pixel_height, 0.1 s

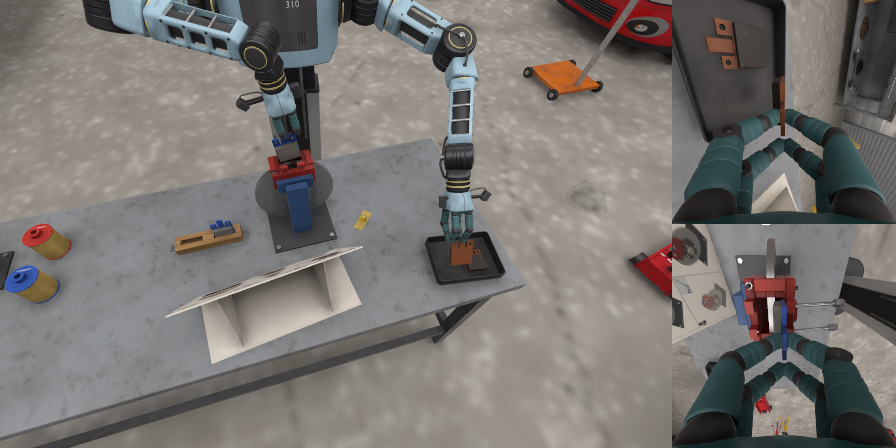R -112 541 639, 13 99 8, -28 -4 96, 0, tips 19 -6 130, 19 8 131, -19 4 130, -19 -4 130. L 338 754 458, 8 77 -64, 10 -64 -76, 0, tips 19 5 130, 19 -9 130, -19 -4 129, -19 5 129. Base. Camera 883, 1 83 56, 100 -1 0

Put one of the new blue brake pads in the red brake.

R288131340501500499500t500528481i500457460m500462464r500538464 L455237130500500500500t500473482i500542462m500539464r500461465 B500500500
